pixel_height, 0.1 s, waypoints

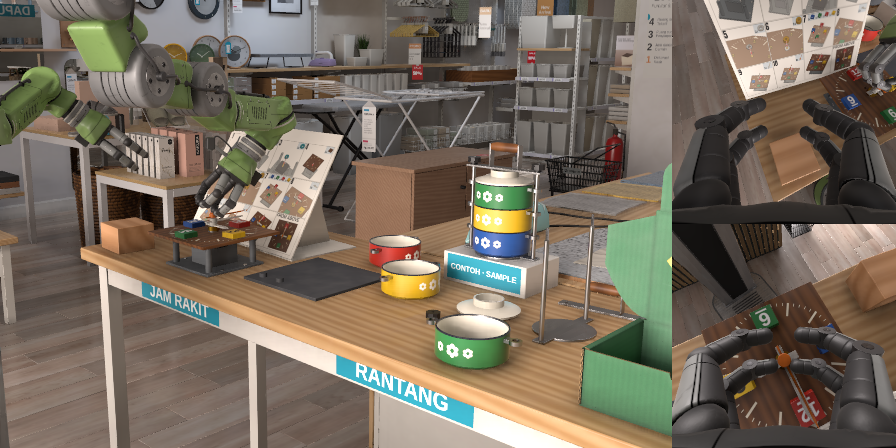R -276 345 1669, -59 78 -21, -34 0 94, 20, tips 18 -18 130, 18 18 131, -18 14 127, -18 -15 128. L -462 256 1851, 72 64 26, 34 0 -94, 40, tips 18 28 146, 18 -28 146, -18 -28 146, -18 28 146. Base. Camera 462, 0 22 98, 100 0 0

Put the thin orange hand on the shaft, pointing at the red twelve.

R204210118500500500499t500500500i500500500m500503502r500497502 L135157206500500500501t500500500i500500500m500500500r500500500 B500500500
